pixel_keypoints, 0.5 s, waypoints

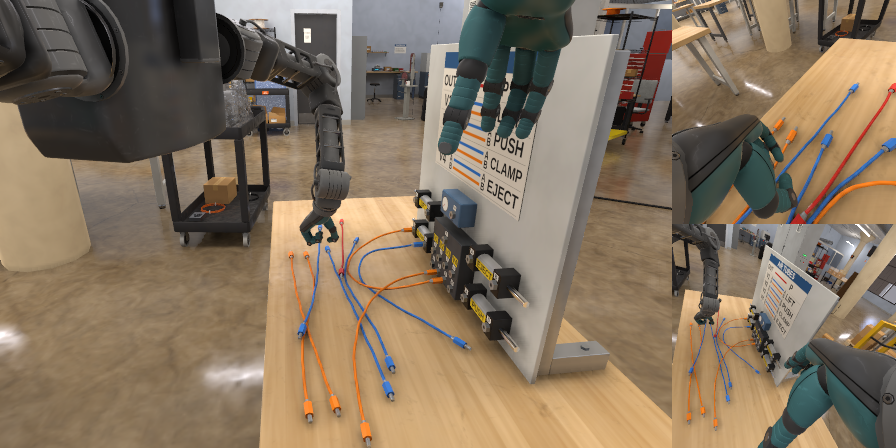R 123 -84 362, -15 87 47, 60 -31 74, 96, tips 15 -12 123, 21 106 124, 4 106 125, -13 107 122. L -30 56 1162, 34 79 51, 87 -7 -48, 9, tips 17 -30 107, 18 -65 108, 7 -43 74, -10 -40 66. Base. Camera 575, 0 -92 -38

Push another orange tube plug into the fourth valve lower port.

R687132501t500500500 L446483524463530537450532529t500501500i500500501m500500499r500500500 B500500500
